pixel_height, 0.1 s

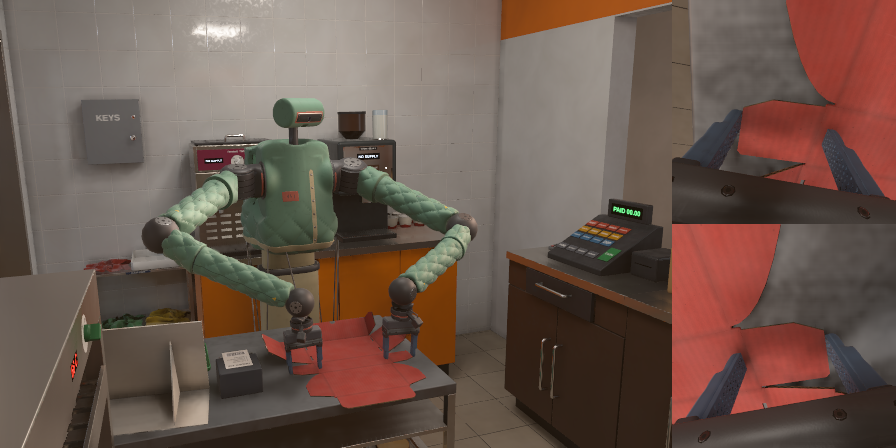R -110 761 1595, 5 100 2, -96 5 -27, 80. L 188 760 1677, -5 100 -2, -96 -5 -27, 81. Base. Camera 775, 0 19 98, 100 2 0

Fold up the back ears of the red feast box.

R306366014500500500499 L397353013500500501499 B500500500
